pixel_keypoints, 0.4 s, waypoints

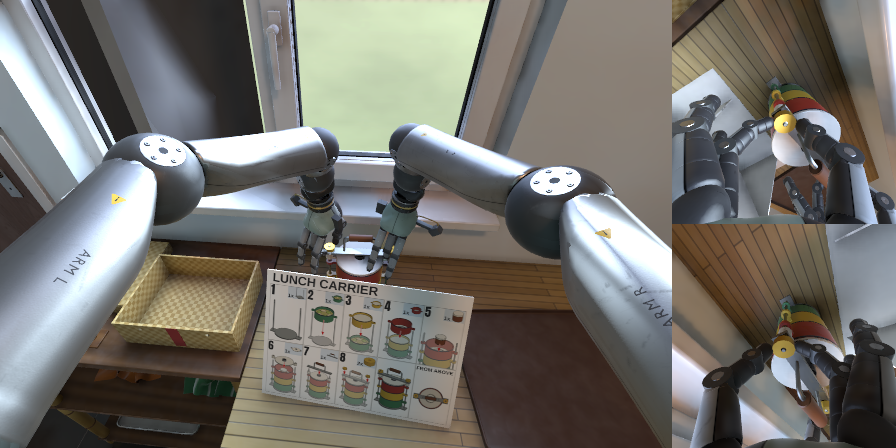R 139 59 805, -6 69 72, -47 62 -63, 25, tips 0 -22 144, 23 80 145, 0 20 147, -23 81 144. L -17 54 809, 11 67 74, 67 -59 44, 25, tips 0 23 145, 23 -77 145, 0 -19 147, -23 -77 145. Base. Head 4 41. Camera 1564, 0 -75 -66

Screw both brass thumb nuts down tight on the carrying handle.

R565483499550523502560546497t500497500i500500500m500503500r500500500 L486482500492519510493544491t500504500i500498499m500496500r500498499
